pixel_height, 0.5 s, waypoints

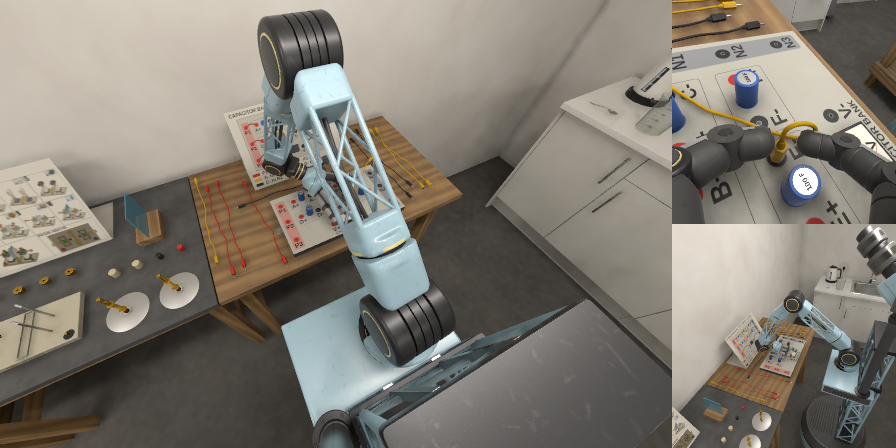R 36 727 629, 86 50 -12, -6 -13 -99, 17, tips 0 -20 158, 30 124 158, 0 21 160, -30 125 157. Base. Camera 788, 0 83 56, 100 0 0

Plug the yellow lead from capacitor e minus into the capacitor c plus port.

R335184105500503507516t500490500i500502498m500506500r500500500 B500500500
